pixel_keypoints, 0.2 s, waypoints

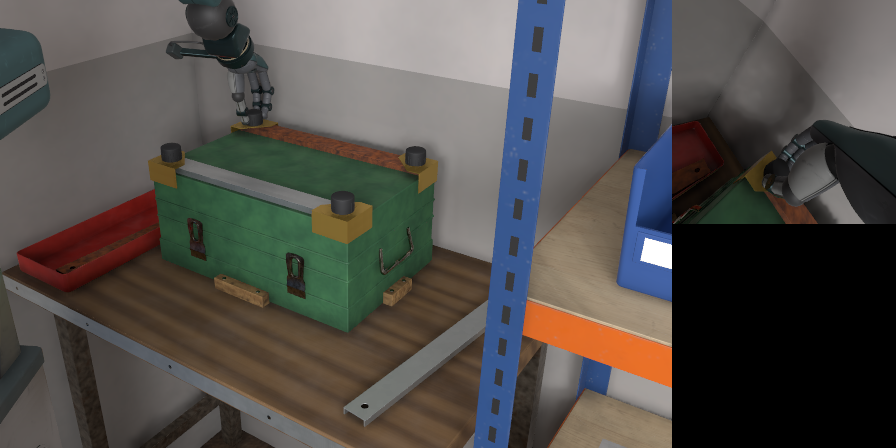R -147 -196 1331, 7 87 49, 37 -48 80, 20, tips 23 31 123, 20 68 125, 4 64 125. Base. Camera 634, -1 -89 -46

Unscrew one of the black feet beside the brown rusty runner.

R396238505414339505417331497t490529488i500479493m501492496 B500500500
